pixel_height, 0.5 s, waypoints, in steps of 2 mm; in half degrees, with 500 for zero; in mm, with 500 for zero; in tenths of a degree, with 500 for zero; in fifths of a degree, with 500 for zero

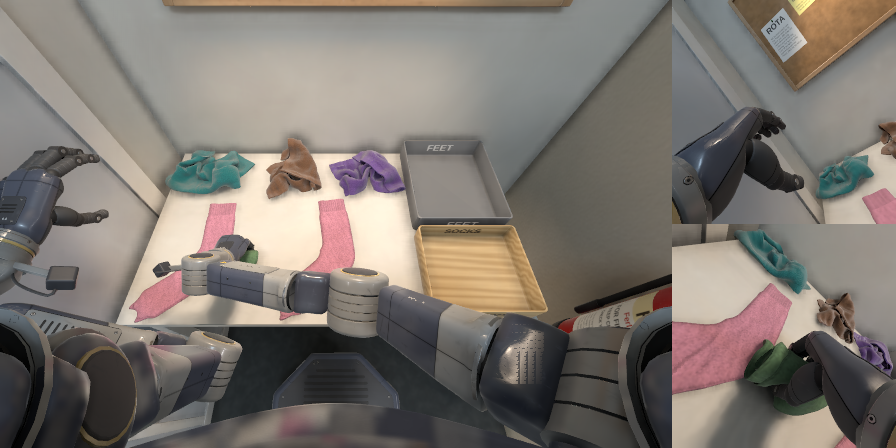R -274 689 308, 0 100 2, -5 -2 100, 20, tips 15 26 125, 21 61 125, 4 60 125, -12 56 122, -28 57 109. L -416 366 302, 0 67 74, -1 74 -67, 80, tips 15 1 124, 21 -95 126, 4 -94 126, -12 -95 121, -27 -92 108. Base. Head 0 58. Camera 1508, 0 85 53, 100 0 0

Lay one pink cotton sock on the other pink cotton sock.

R235259409500500500485t500504499i500499499m500499500r500499499l500500500 L093186571500500500499t500499500i500501500m500500500l499497498 B500500500
